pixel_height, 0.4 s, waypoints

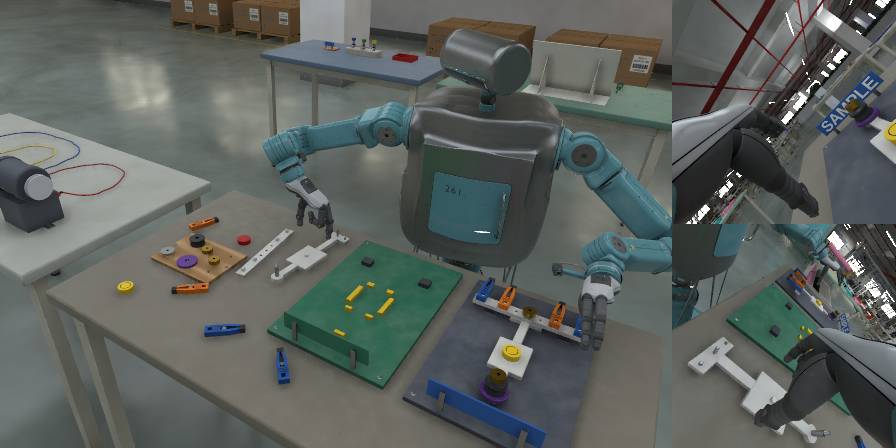R -43 667 1105, -2 100 -1, 79 2 -62, 54, tips 15 0 125, 15 94 125, 6 43 74. L 470 638 671, -22 73 -65, 39 67 63, 96, tips 15 12 123, 21 -106 124, 4 -106 125. Base. Camera 748, 1 51 86, 100 -2 0

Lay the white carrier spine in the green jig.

R315250011501499497501t500500500i500500500m500500500 L590345107496497499500i500500500m500500500
